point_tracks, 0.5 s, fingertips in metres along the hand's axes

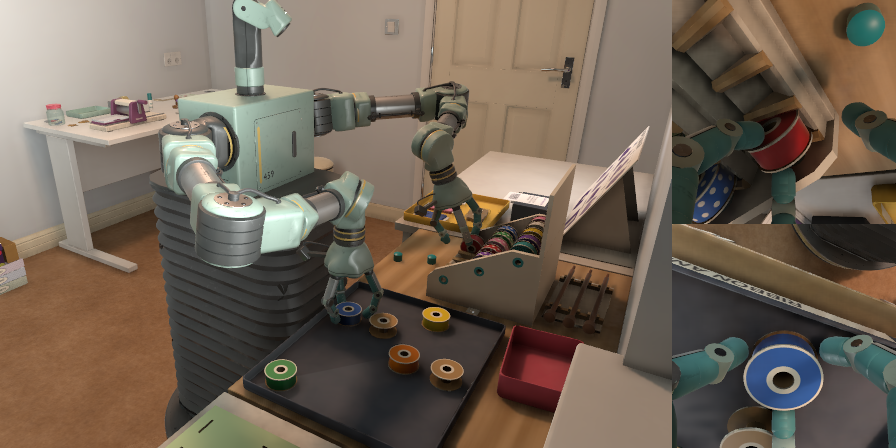R 24 169 1058, 0 92 39, 67 -28 69, 57, tips 0 -36 147, 32 18 147, -32 18 147. L 311 29 1271, 39 87 29, -76 13 64, 52, tips 0 53 147, 21 -12 147, -21 -12 147. Base. Camera 594, 1 -92 -39
0: (348.1, 253.7, 1.012)
1: (334.3, 315.9, 1.032)
2: (359.6, 300.6, 1.085)
3 thumb: (0.000, -0.036, 0.147)
4 index: (0.032, 0.018, 0.147)
5 middle: (-0.032, 0.018, 0.147)
10: (448.5, 190.2, 1.236)
11: (451.6, 236.7, 1.294)
12: (479.0, 233.2, 1.248)
13 thumb: (0.000, 0.053, 0.147)
14 index: (0.021, -0.012, 0.147)
15 middle: (-0.021, -0.012, 0.147)
base: (0.000, 0.000, 0.000)

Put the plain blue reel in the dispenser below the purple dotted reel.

0: (348.4, 249.1, 1.009)
1: (338.2, 309.4, 1.036)
2: (356.6, 298.4, 1.075)
3 thumb: (0.000, -0.030, 0.145)
4 index: (0.026, 0.015, 0.145)
5 middle: (-0.025, 0.014, 0.145)
10: (443.8, 172.7, 1.217)
11: (445.9, 222.2, 1.268)
12: (473.8, 217.9, 1.224)
14 index: (0.021, -0.013, 0.147)
15 middle: (-0.021, -0.013, 0.147)
